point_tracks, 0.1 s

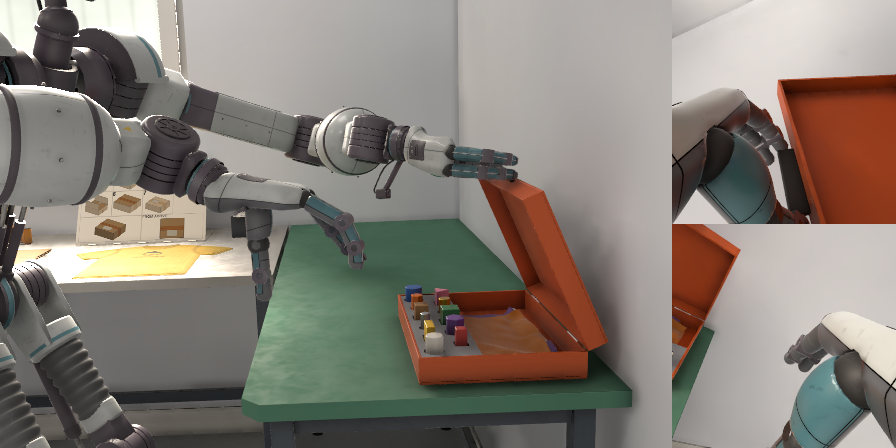R -37 64 982, 40 92 8, 89 -36 -29, 119, tips 21 -14 152, 30 128 154, 5 130 155. L 284 -96 1260, 99 14 3, -1 -9 100, 71, tips 21 -10 153, 30 -105 155, 6 -99 154. Camera 461, -4 -98 -18
0: (271.9, 189.0, 0.973)
1: (263.6, 287.7, 1.002)
2: (353.6, 252.8, 0.961)
3: (0.021, -0.014, 0.152)
4: (0.030, 0.128, 0.154)
5: (0.005, 0.130, 0.155)
10: (430.3, 157.7, 1.257)
11: (492.5, 167.2, 1.306)
12: (505.0, 168.0, 1.215)
13: (0.021, -0.010, 0.153)
14: (0.030, -0.105, 0.155)
15: (0.006, -0.099, 0.154)

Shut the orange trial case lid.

0: (272.0, 189.2, 0.973)
1: (263.6, 287.9, 1.002)
2: (353.7, 253.0, 0.961)
3: (0.021, -0.014, 0.151)
4: (0.030, 0.129, 0.154)
5: (0.005, 0.130, 0.154)
10: (416.2, 162.0, 1.257)
11: (479.4, 173.2, 1.299)
12: (489.2, 174.3, 1.223)
13: (0.023, -0.023, 0.153)
14: (0.029, -0.096, 0.154)
